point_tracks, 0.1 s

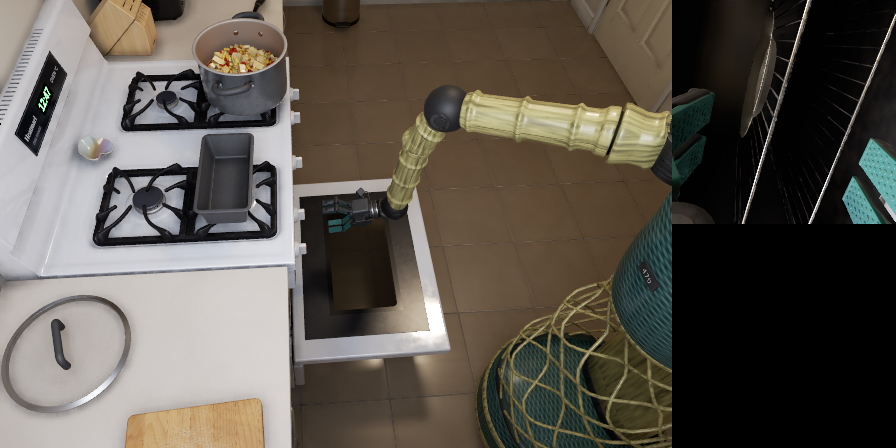R -31 -21 1703, -98 16 12, 19 57 80, 102. Camera 1628, 2 -58 -81
0: (361.1, 210.8, 1.689)
1: (322.0, 205.9, 1.654)
2: (329.4, 226.9, 1.752)

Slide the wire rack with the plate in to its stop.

0: (370.4, 209.3, 1.686)
1: (331.2, 203.5, 1.646)
2: (338.5, 226.3, 1.752)
